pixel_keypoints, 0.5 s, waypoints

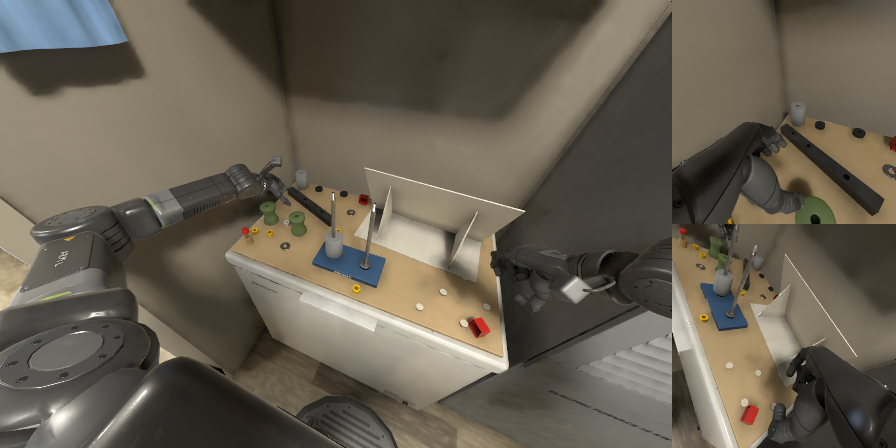R 342 128 451, 0 72 70, -17 -69 71, 26, tips 16 18 107, 17 75 108, 6 43 74, -10 40 66, -21 39 60. L -181 -102 800, 47 46 76, 36 69 -63, 70, tips 15 -5 124, 21 -89 126, 4 -89 126, -13 -90 122, -28 -91 109. Base. Head 23 44. Camera 1480, 0 -72 -70

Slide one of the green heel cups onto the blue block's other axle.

R706537500677611495659577505t500500500i500500500m500500500r500500500l500500500 L404432516433469527423451519t500500500i500499500m500499500r500500500l500501500 B500500500
